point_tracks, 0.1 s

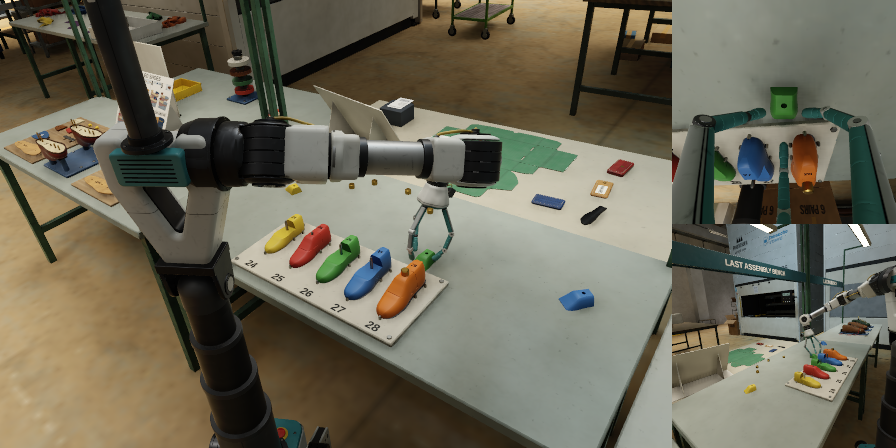R 235 82 1453, -15 93 34, 27 37 -89, 63, tips 0 -38 200, 32 19 200, -33 19 199. Base. Camera 954, -10 -82 -57
0: (429.2, 212.2, 1.412)
1: (413.9, 246.5, 1.490)
2: (426.2, 259.2, 1.416)
3: (0.000, -0.038, 0.200)
4: (0.032, 0.019, 0.200)
5: (-0.033, 0.019, 0.199)
base: (0.000, 0.000, 0.000)

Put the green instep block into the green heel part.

0: (429.2, 218.2, 1.424)
1: (414.1, 251.9, 1.502)
2: (426.3, 264.8, 1.428)
5: (-0.033, 0.018, 0.199)
